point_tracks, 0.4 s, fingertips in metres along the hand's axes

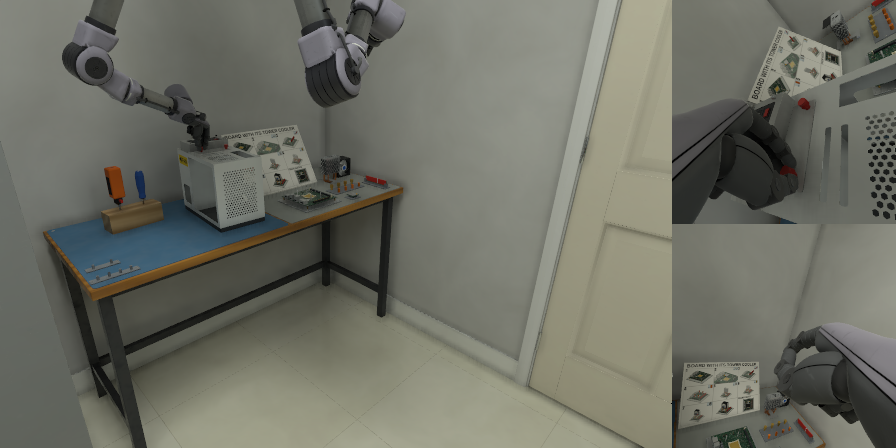R 32 -485 1226, -44 56 70, 3 -77 64, 0, tips 33 78 95, 26 110 121, 5 40 64, -11 38 58, -27 36 55. L -497 -284 1527, -12 86 50, -24 46 -86, 6, tips 14 -37 124, 21 -57 125, 5 -58 125, -12 -43 56, -28 -39 51. Base. Camera 1353, 1 -92 -38
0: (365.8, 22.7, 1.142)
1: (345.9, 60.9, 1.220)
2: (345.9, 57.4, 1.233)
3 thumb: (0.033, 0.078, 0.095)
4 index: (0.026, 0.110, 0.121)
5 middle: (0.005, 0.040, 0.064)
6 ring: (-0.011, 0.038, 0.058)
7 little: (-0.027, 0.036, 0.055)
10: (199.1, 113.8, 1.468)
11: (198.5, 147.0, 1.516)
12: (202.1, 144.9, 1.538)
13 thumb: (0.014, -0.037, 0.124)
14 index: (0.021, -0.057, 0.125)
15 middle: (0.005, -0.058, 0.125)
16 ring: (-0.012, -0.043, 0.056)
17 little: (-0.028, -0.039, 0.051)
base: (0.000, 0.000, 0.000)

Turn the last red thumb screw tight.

0: (365.9, 22.6, 1.142)
1: (346.0, 60.8, 1.220)
2: (346.0, 57.3, 1.233)
7 little: (-0.027, 0.035, 0.055)
10: (199.0, 113.7, 1.468)
11: (197.6, 146.2, 1.522)
12: (203.1, 145.7, 1.533)
13 thumb: (0.016, -0.048, 0.121)
14 index: (0.021, -0.052, 0.124)
15 middle: (0.005, -0.052, 0.122)
16 ring: (-0.012, -0.042, 0.056)
17 little: (-0.027, -0.040, 0.051)
